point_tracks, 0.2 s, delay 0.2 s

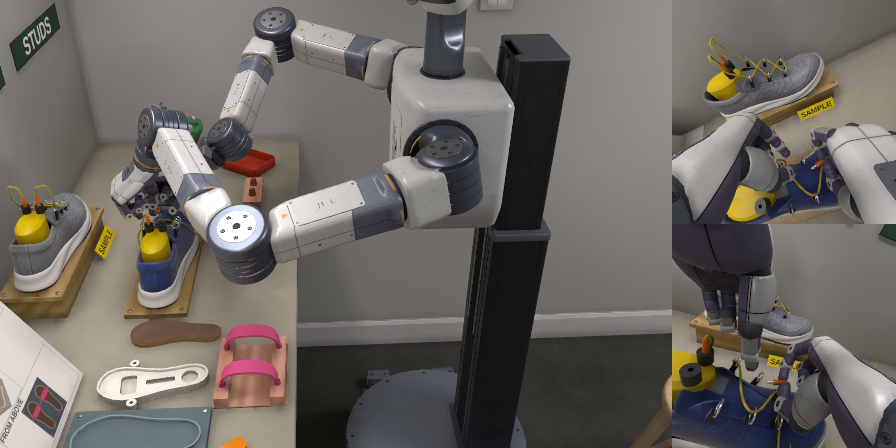R -375 -21 1451, -29 93 22, -95 -31 3, 0, tips 16 38 105, 23 52 108, 7 45 62, -10 43 56, -22 42 51. L -383 -24 1388, 16 69 71, 97 -24 1, 4, tips 15 -34 125, 16 -61 126, 7 -44 74, -10 -40 66, -22 -39 60. Base. Camera 870, -1 -84 -54
0: (169.8, 158.8, 1.424)
1: (160.6, 214.6, 1.451)
2: (151.6, 211.7, 1.451)
3: (0.016, 0.038, 0.105)
4: (0.023, 0.052, 0.108)
5: (0.007, 0.045, 0.062)
6: (-0.010, 0.043, 0.056)
7: (-0.022, 0.042, 0.051)
10: (121.4, 166.5, 1.303)
11: (149.9, 209.6, 1.388)
12: (138.4, 212.4, 1.388)
13: (0.015, -0.034, 0.125)
14: (0.016, -0.061, 0.126)
15: (0.007, -0.044, 0.074)
16: (-0.010, -0.040, 0.066)
17: (-0.022, -0.039, 0.060)
base: (0.000, 0.000, 0.000)

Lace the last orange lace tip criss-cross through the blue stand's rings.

0: (165.2, 165.3, 1.418)
1: (158.2, 220.5, 1.452)
2: (149.1, 217.6, 1.453)
3: (0.019, 0.045, 0.101)
4: (0.021, 0.044, 0.102)
7: (-0.021, 0.042, 0.051)
10: (121.6, 166.8, 1.303)
11: (149.9, 210.0, 1.388)
12: (138.4, 212.7, 1.388)
13: (0.015, -0.033, 0.124)
14: (0.016, -0.060, 0.126)
15: (0.007, -0.044, 0.075)
16: (-0.010, -0.040, 0.065)
17: (-0.021, -0.039, 0.059)
